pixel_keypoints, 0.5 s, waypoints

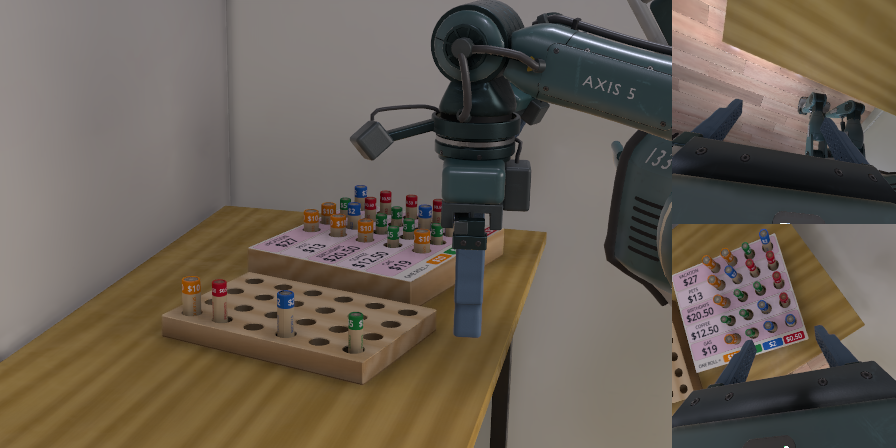R 250 -124 1801, -38 75 54, 62 -22 75, 83. L 110 59 927, 0 96 28, 13 -28 95, 110. Base. Camera 583, 0 -96 -28

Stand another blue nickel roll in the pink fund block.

R688293500631395494673374506 L636393500 B500500500
